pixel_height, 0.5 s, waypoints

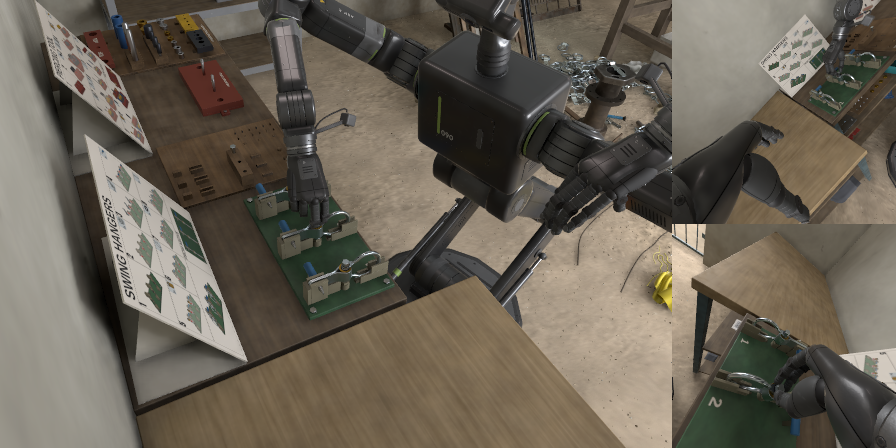R -25 781 798, 0 100 1, 25 1 -97, 4, tips 15 38 124, 24 58 125, 5 56 125, -10 41 57, -22 41 52. L 382 549 583, 0 100 0, 98 0 22, 96, tips 15 12 123, 21 -106 124, 4 -106 125, -13 -107 122, -28 -104 102. Base. Camera 861, 2 71 71, 100 -2 0

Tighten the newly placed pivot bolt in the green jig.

R316216080500562500496t502508498i499495498m501496499r500502499l500501499 L584210311 B500500500
